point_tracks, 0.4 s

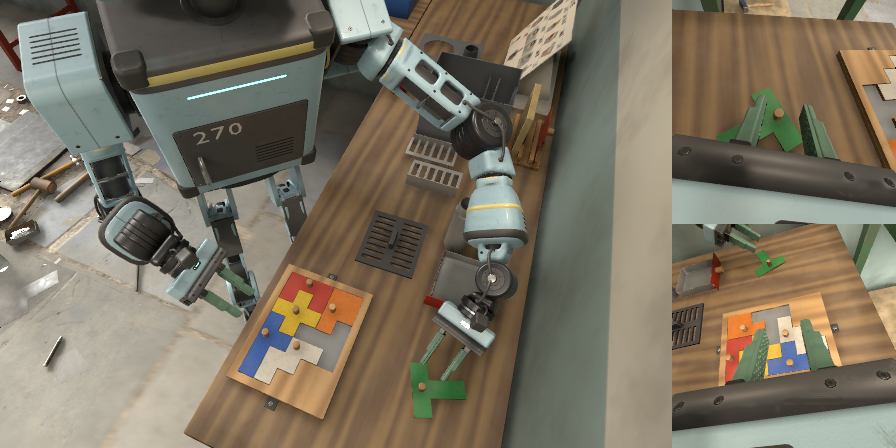R -178 144 795, 75 59 29, -38 75 -55, 37. L 199 285 847, -54 83 11, -75 -54 39, 38. Base. Camera 940, 0 -59 -80
0: (185.6, 263.4, 0.760)
1: (247.7, 287.0, 0.811)
2: (232.3, 312.9, 0.779)
10: (469.6, 317.0, 0.834)
11: (422.8, 356.1, 0.858)
12: (447.2, 375.6, 0.835)
base: (0.000, 0.000, 0.000)

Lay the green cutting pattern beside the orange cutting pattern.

0: (185.5, 263.4, 0.760)
1: (247.6, 286.9, 0.811)
2: (232.3, 312.8, 0.780)
10: (461.5, 328.1, 0.853)
11: (416.2, 366.0, 0.878)
12: (439.8, 385.3, 0.855)
